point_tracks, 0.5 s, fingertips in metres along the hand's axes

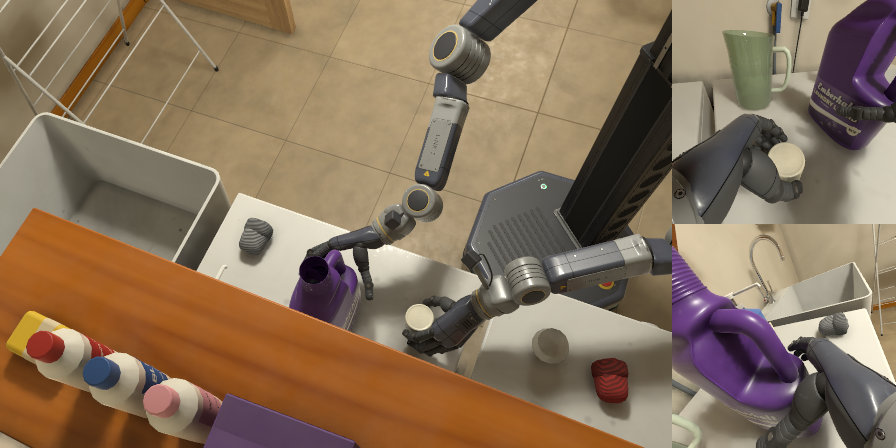R -2 121 1189, -29 95 13, -91 -32 26, 96, tips 15 -26 115, 21 116 118, 4 115 120, -13 115 117, -28 107 100. L 166 190 1202, -50 5 86, 53 -77 35, 61, tips 15 -9 124, 21 -85 125, 4 -86 125, -12 -86 122, -28 -86 109. Camera 1214, -11 -42 -90
0: (351.8, 227.0, 1.174)
1: (360.9, 294.5, 1.174)
2: (307.5, 274.4, 1.204)
3 thumb: (0.015, -0.026, 0.115)
4 index: (0.021, 0.116, 0.118)
5 middle: (0.004, 0.115, 0.120)
6 ring: (-0.013, 0.115, 0.117)
7 little: (-0.028, 0.107, 0.100)
10: (458.9, 323.7, 1.099)
11: (427.6, 301.3, 1.216)
12: (408.2, 335.0, 1.188)
13 thumb: (0.015, -0.009, 0.124)
14 index: (0.021, -0.085, 0.125)
15 middle: (0.004, -0.086, 0.125)
16 ring: (-0.012, -0.086, 0.122)
17 little: (-0.028, -0.086, 0.109)

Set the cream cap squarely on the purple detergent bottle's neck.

0: (351.0, 229.5, 1.174)
1: (360.1, 297.0, 1.175)
2: (306.8, 276.7, 1.205)
3 thumb: (0.015, -0.017, 0.120)
4 index: (0.021, 0.107, 0.124)
5 middle: (0.004, 0.107, 0.126)
6 ring: (-0.012, 0.105, 0.122)
7 little: (-0.028, 0.102, 0.104)
10: (459.3, 323.8, 1.099)
11: (425.4, 305.9, 1.213)
12: (411.3, 330.3, 1.192)
13 thumb: (0.015, -0.012, 0.124)
14 index: (0.021, -0.080, 0.125)
15 middle: (0.004, -0.080, 0.126)
16 ring: (-0.012, -0.076, 0.122)
17 little: (-0.028, -0.077, 0.109)
